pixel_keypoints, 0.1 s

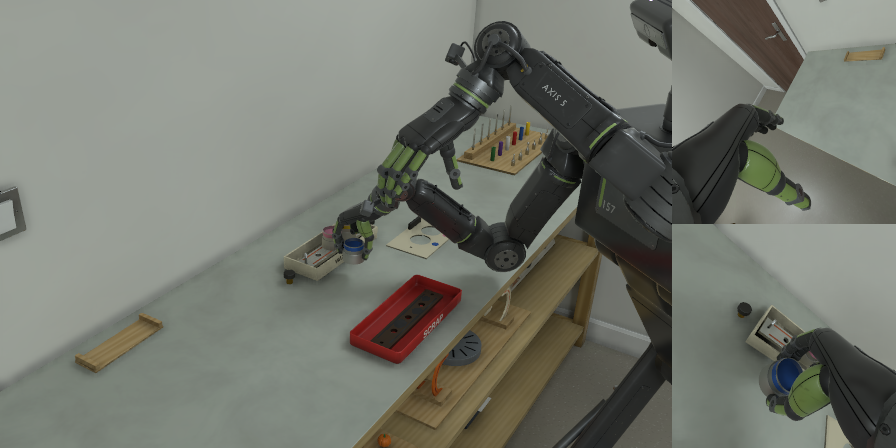R 40 61 1648, -1 88 47, -82 -27 50, 45, tips 15 16 124, 24 76 126, 6 76 125, -10 42 57, -21 40 52. L 124 -54 1050, 0 89 46, 95 -15 29, 96, tips 15 12 123, 21 -106 124, 4 -106 125, -13 -107 122, -28 -104 102. Base. Camera 885, 0 -89 -46

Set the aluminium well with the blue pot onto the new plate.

R504461513512535515495526510t501518497i499491499m500491498r499501499l500500500 L588327500 B500500500
